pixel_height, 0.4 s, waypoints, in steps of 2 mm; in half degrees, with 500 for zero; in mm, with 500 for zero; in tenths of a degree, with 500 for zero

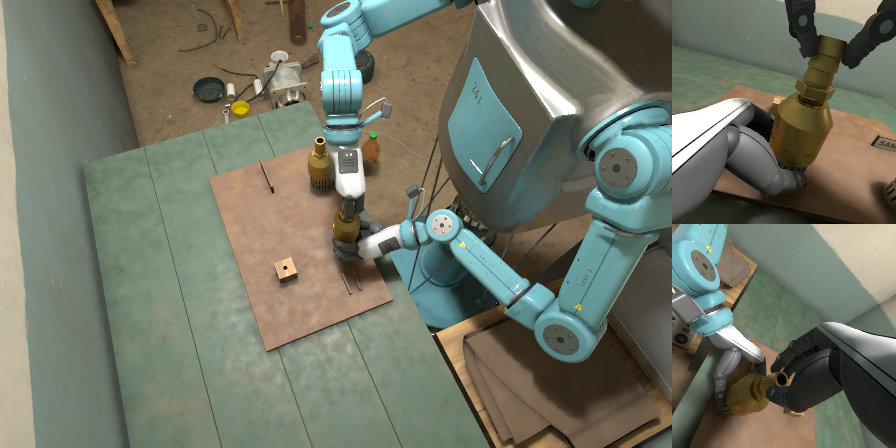R 49 707 431, -1 100 0, 10 0 -100, 16, tips 15 30 124, 24 60 126, 7 62 125. L 49 838 429, -61 59 54, 66 0 75, 42, tips 15 -17 124, 21 -74 125, 4 -75 125. Base. Camera 1664, 3 88 48, 100 -3 0

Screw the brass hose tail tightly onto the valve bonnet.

R349203479500609500486t502516495i498492497m500492497 L346233414500441500486t505461487i499524493m501514496 B500500500
